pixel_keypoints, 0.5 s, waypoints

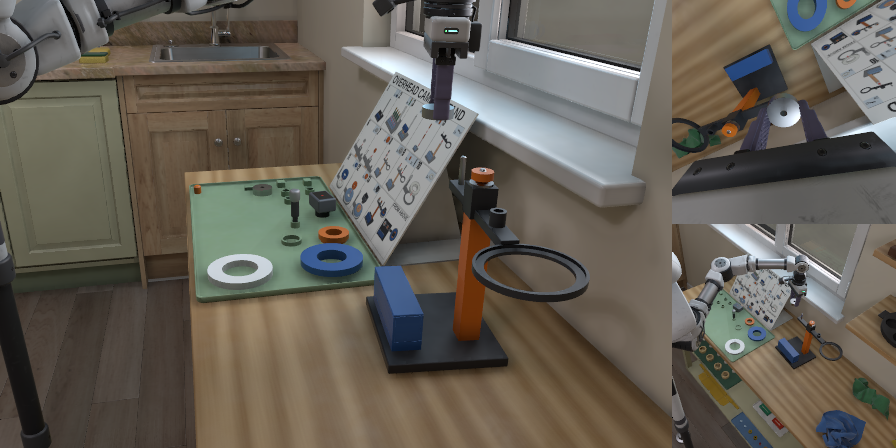R 144 -163 869, -2 92 39, 5 -39 92, 40. Base. Camera 492, 1 -92 -39

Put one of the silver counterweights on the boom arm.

R636224459633370466621355457 B500500500
